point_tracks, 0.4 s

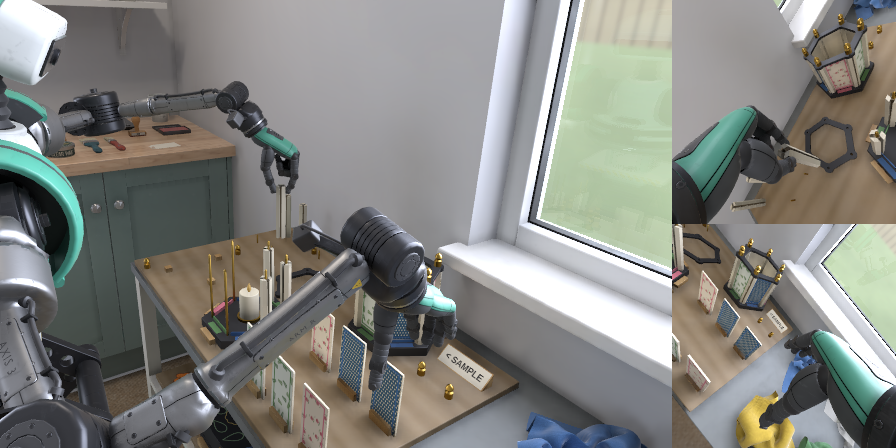R 79 164 662, -5 92 40, 56 -30 77, 96, tips 15 -12 123, 21 106 124, 4 106 125, -13 107 122, -28 104 102. L -124 -82 1191, -4 92 39, -100 -3 -5, 6, tips 15 -31 124, 16 -61 125, 6 -43 68, -10 -40 61, -20 -37 57. Base. Camera 637, 4 -92 -38
0: (407.9, 269.1, 0.615)
1: (374.7, 378.3, 0.617)
2: (418.0, 332.3, 0.707)
3: (0.015, -0.012, 0.123)
4: (0.021, 0.106, 0.124)
5: (0.004, 0.106, 0.125)
6: (-0.013, 0.107, 0.122)
7: (-0.028, 0.104, 0.102)
10: (280.3, 134.3, 1.144)
11: (274.3, 186.6, 1.190)
12: (285.9, 187.0, 1.192)
13: (0.015, -0.031, 0.124)
14: (0.016, -0.061, 0.125)
15: (0.006, -0.043, 0.068)
16: (-0.010, -0.040, 0.061)
17: (-0.020, -0.037, 0.057)
base: (0.000, 0.000, 0.000)

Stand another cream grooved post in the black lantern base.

0: (407.8, 269.1, 0.614)
1: (374.7, 378.3, 0.617)
2: (418.0, 332.3, 0.707)
10: (249.6, 120.1, 1.054)
11: (245.9, 176.9, 1.103)
12: (254.8, 178.2, 1.098)
13: (0.017, -0.050, 0.118)
14: (0.018, -0.044, 0.119)
15: (0.006, -0.043, 0.069)
16: (-0.010, -0.041, 0.061)
17: (-0.019, -0.037, 0.056)
